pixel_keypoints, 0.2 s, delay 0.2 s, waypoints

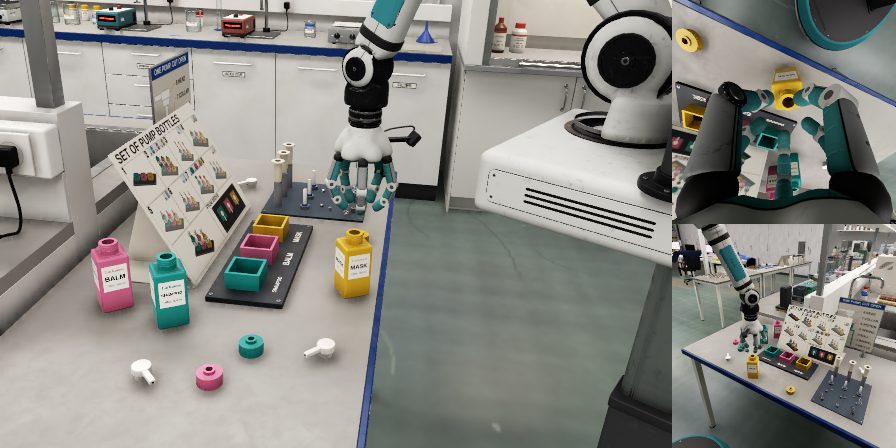R 46 -43 1172, -4 91 41, -62 31 -72, 48, tips 0 -32 146, 30 -10 146, 19 26 146, -19 26 146, -30 -10 147. Base. Camera 633, 4 -91 -42

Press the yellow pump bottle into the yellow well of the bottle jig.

R524384499530468497510482501t500500500i500500501m500500501r500500501l499500500
